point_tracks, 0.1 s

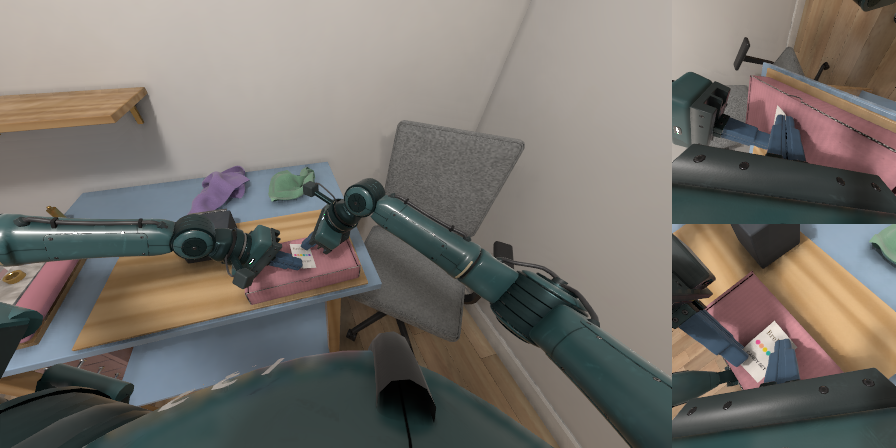R -70 49 565, -60 47 65, 21 -69 69, 0. L -91 89 522, 71 33 62, -64 66 39, 0. Base. Camera 513, 0 -71 -70
0: (335.5, 219.4, 0.487)
1: (304.9, 246.2, 0.558)
2: (307.3, 240.0, 0.572)
10: (243.6, 249.0, 0.447)
11: (292.0, 265.3, 0.526)
12: (297.2, 260.0, 0.518)
base: (0.000, 0.000, 0.000)

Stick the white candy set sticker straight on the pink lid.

0: (335.1, 221.1, 0.491)
1: (304.8, 247.6, 0.562)
2: (307.2, 241.3, 0.576)
10: (243.6, 249.0, 0.447)
11: (292.1, 265.3, 0.526)
12: (297.2, 260.0, 0.518)
